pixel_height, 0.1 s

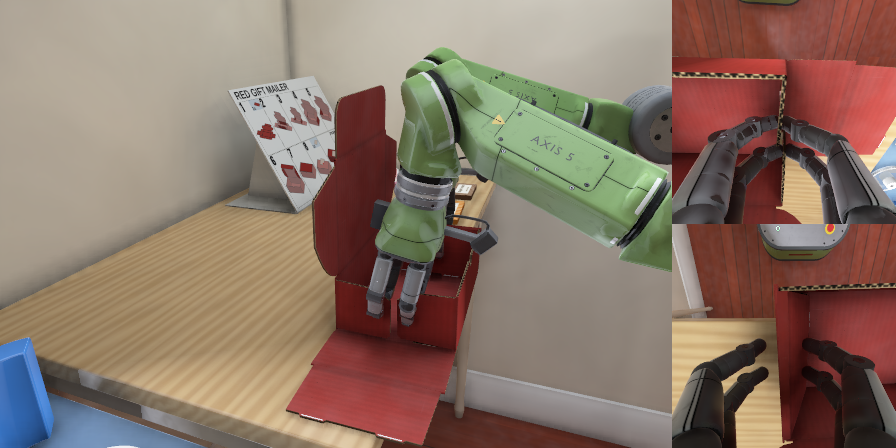R 144 312 737, -1 100 -2, -37 -2 -93, 39, tips 19 -27 146, 18 28 147, -18 28 147, -18 -27 147. L 61 314 527, -18 98 7, -37 0 -93, 0, tips 18 1 144, 18 -12 144, -18 -7 143, -18 7 144. Base. Camera 357, -1 35 94, 100 3 0

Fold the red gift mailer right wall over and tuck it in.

R430241045502499499494t500505500i500499500m500500499r500505500 L393313040500500500500t500484490i500515494m500513494r500487494 B500500500
